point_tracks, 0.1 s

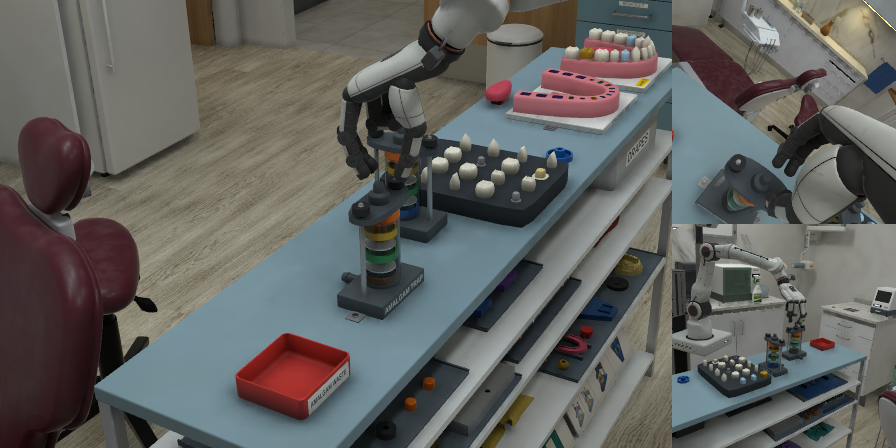R 69 -84 1443, 5 89 46, -87 -19 45, 33, tips 22 39 176, 34 94 178, 8 94 178, -14 57 92, -30 55 82. Base. Camera 802, -5 -89 -46
0: (380.5, 85.8, 1.388)
1: (399.3, 167.9, 1.431)
2: (366.1, 161.9, 1.455)
3: (0.022, 0.039, 0.176)
4: (0.034, 0.094, 0.178)
5: (0.008, 0.094, 0.178)
6: (-0.014, 0.057, 0.092)
7: (-0.030, 0.055, 0.082)
base: (0.000, 0.000, 0.000)

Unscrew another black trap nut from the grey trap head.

0: (374.4, 88.2, 1.375)
1: (392.3, 171.9, 1.415)
2: (361.4, 164.0, 1.444)
3: (0.022, 0.038, 0.176)
6: (-0.014, 0.057, 0.093)
7: (-0.030, 0.056, 0.084)
